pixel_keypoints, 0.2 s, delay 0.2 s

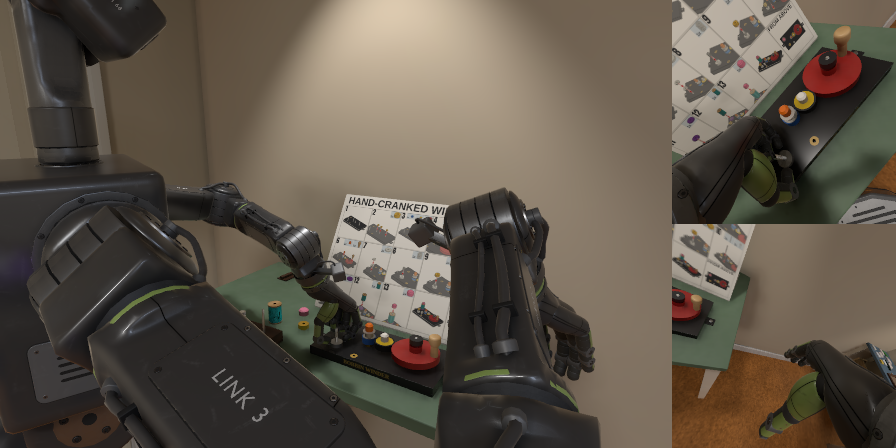R 217 179 498, 0 97 24, 84 -13 52, 96, tips 15 -12 123, 21 106 124, 4 106 125, -13 107 122, -28 104 102. L -1 243 860, -10 99 7, -77 -4 -63, 19, tips 17 -23 106, 17 -71 107, 6 -43 74, -10 -41 64, -22 -40 58. Base. Camera 1264, -1 -97 -24

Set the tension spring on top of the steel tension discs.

R695583500t500500500i500500500r500500500l500500500 L499571499486660505499657500t500497500i500502500m500499499r501500501l501501500 B500500500
